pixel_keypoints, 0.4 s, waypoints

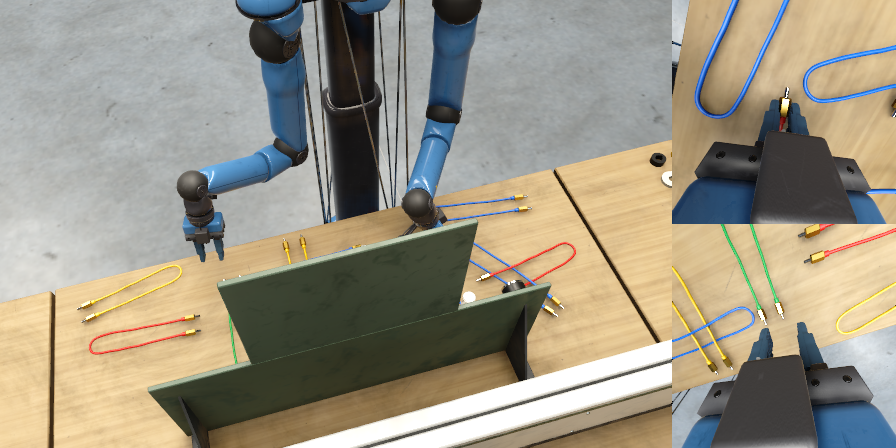R -325 80 1602, 7 77 64, -100 9 1, 37. L 288 37 1732, 37 40 84, 44 72 -54, 16. Base. Camera 1473, -6 -57 -82

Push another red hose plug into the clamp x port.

R366492500 L589492497600522500597514495 B500500500
